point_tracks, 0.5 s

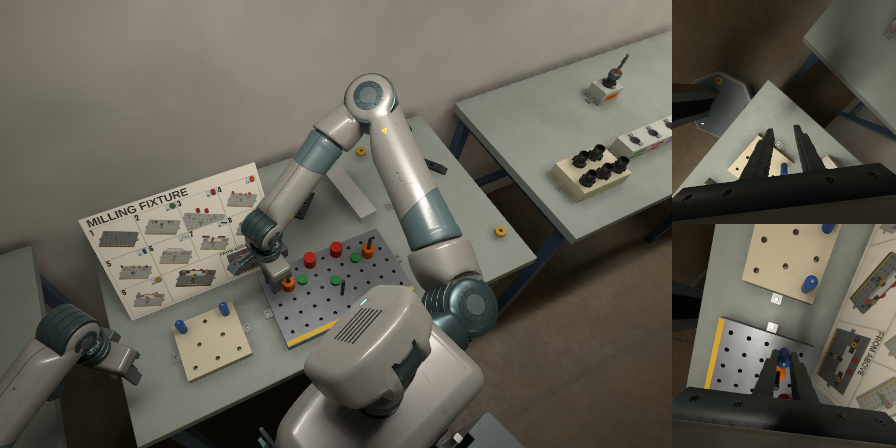R -161 152 1158, -3 55 84, -59 -69 43, 21. L -439 315 944, -4 55 83, -97 -22 10, 36. Base. Camera 1136, 4 -55 -83
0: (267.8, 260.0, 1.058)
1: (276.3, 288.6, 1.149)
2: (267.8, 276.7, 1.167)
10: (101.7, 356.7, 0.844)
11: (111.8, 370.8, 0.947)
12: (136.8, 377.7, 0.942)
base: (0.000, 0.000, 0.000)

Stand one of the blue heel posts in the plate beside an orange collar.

0: (268.1, 262.5, 1.067)
1: (274.3, 287.6, 1.163)
2: (270.2, 281.9, 1.172)
10: (101.5, 356.7, 0.844)
11: (111.7, 370.8, 0.947)
12: (136.7, 377.7, 0.942)
